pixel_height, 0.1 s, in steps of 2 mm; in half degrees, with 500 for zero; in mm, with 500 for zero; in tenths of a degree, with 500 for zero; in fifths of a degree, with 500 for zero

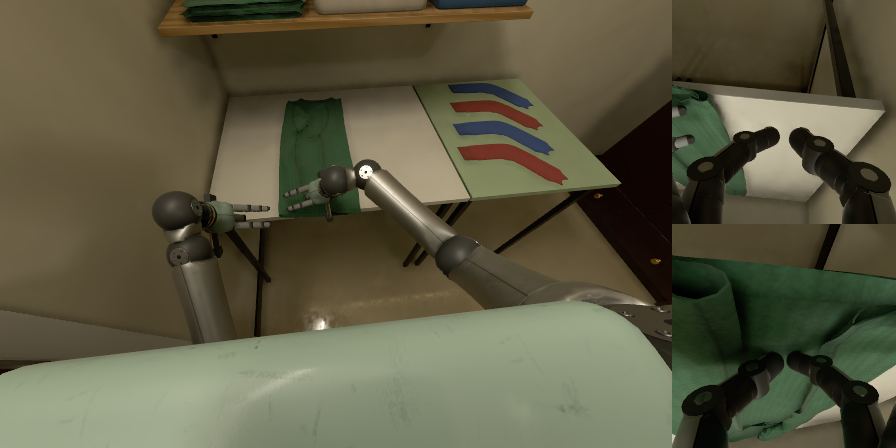R -67 645 501, -29 85 44, -93 -14 -35, 1, tips 0 -9 144, 23 102 130, 0 10 147, -23 103 129. L -292 562 351, -1 88 47, -99 5 -10, 7, tips 0 13 145, 23 -101 130, 0 -11 146, -23 -99 132. Base. Head -6 59. Camera 1414, 0 86 52, 100 0 0

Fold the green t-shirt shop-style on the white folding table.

R317199377498500499513t500487504i500501499m500500500r500500500 L232220426500500500501t500500500i500498499m500500500r500497497 B500500500
